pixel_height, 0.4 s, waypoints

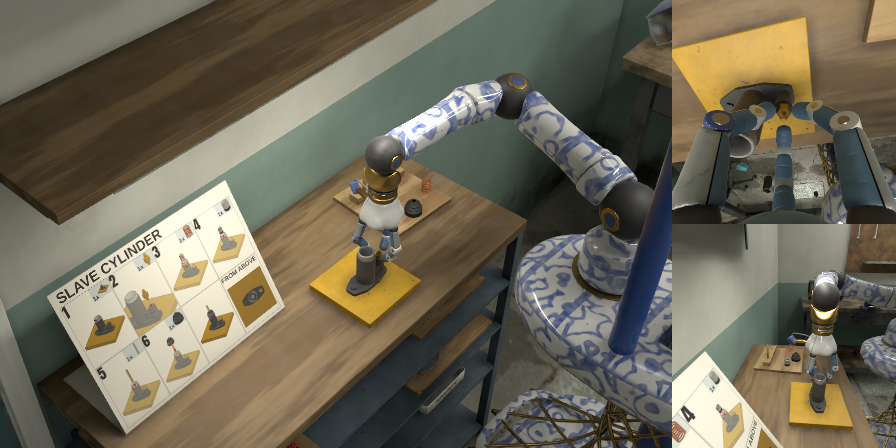R 94 1300 1359, 0 100 -2, 99 0 12, 22, tips 0 -19 147, 16 9 147, -16 9 147. Camera 1381, 0 67 74, 100 0 0

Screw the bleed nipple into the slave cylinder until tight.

R378252071500506500490t500505500i495497500m504498500
